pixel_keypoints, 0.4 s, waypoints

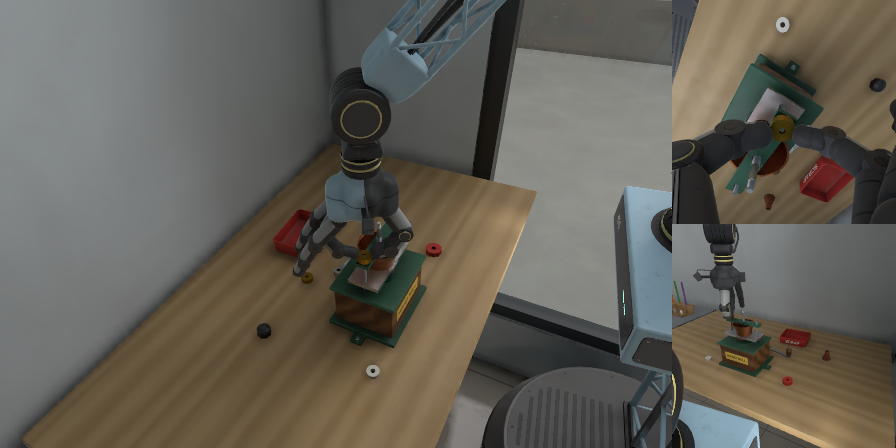R 47 53 841, 6 77 63, -100 5 3, 18, tips 0 -23 158, 30 109 168, 0 18 160, -30 109 168. Camera 767, -6 -77 -63

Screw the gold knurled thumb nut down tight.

R525461500531549493521541507t500506497i500487507m500489495r500487507
